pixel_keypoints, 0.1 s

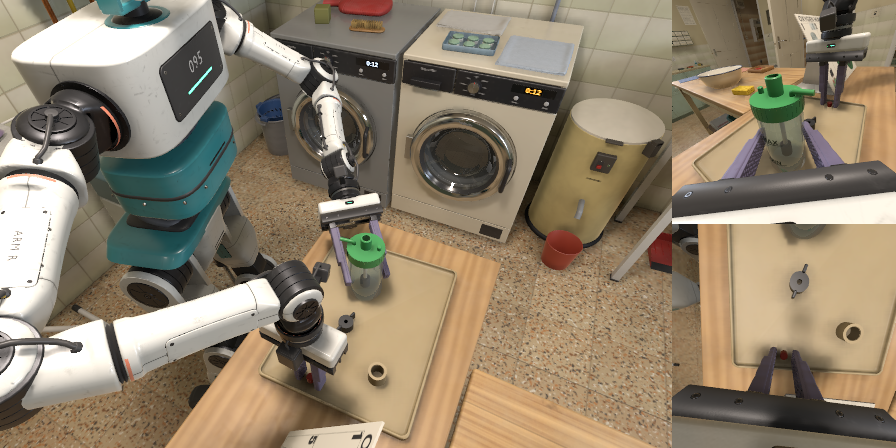R -45 264 696, 4 70 72, 87 33 -36, 28. L 60 101 792, 22 89 -40, -97 18 -13, 66. Base. Camera 703, -4 -69 -72

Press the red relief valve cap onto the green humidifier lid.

R467675500469721493478729507 L515494500510580501548569499 B500500500
